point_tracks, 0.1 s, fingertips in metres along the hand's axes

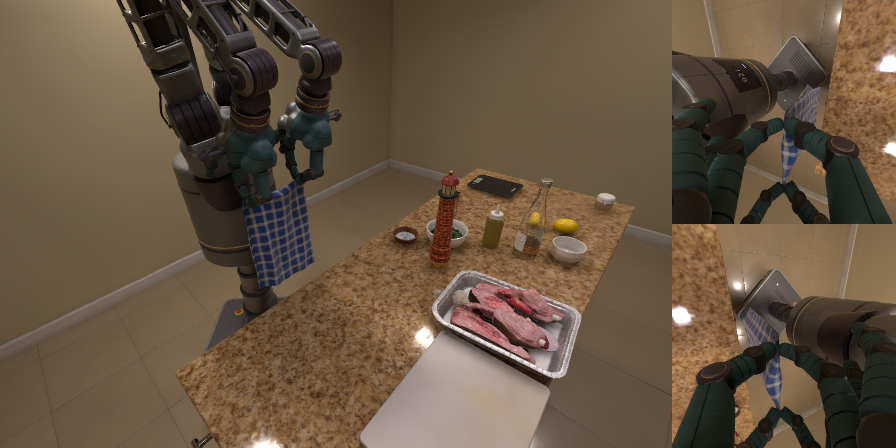R -248 -83 892, -25 61 76, -65 -68 33, 0, tips 0 -28 230, 37 124 232, 0 1 231, -37 125 232. L -114 -152 987, -23 63 74, 67 66 -35, 0, tips 0 14 232, 37 -125 232, 0 -12 235, -37 -125 232. Camera 1679, -6 -84 -53
0: (246.9, 160.0, 0.801)
1: (247.1, 195.1, 0.888)
2: (243.0, 190.4, 0.895)
3 thumb: (0.000, -0.028, 0.230)
4 index: (0.037, 0.124, 0.232)
5 middle: (0.000, 0.001, 0.231)
6 ring: (-0.037, 0.125, 0.232)
10: (303.6, 141.1, 0.897)
11: (299.6, 175.2, 0.983)
12: (295.5, 171.2, 0.990)
13 thumb: (0.000, 0.014, 0.232)
14 index: (0.037, -0.125, 0.232)
15 middle: (0.000, -0.012, 0.235)
16 ring: (-0.037, -0.125, 0.232)

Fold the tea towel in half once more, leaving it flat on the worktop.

0: (247.1, 161.0, 0.803)
1: (247.3, 196.0, 0.890)
2: (243.2, 191.3, 0.897)
3 thumb: (0.000, -0.014, 0.225)
5 middle: (0.000, -0.017, 0.221)
6 ring: (-0.037, 0.124, 0.232)
10: (303.6, 142.0, 0.899)
11: (299.6, 175.9, 0.985)
12: (295.5, 172.0, 0.992)
13 thumb: (0.000, -0.003, 0.224)
14 index: (0.037, -0.124, 0.232)
15 middle: (0.000, 0.017, 0.221)
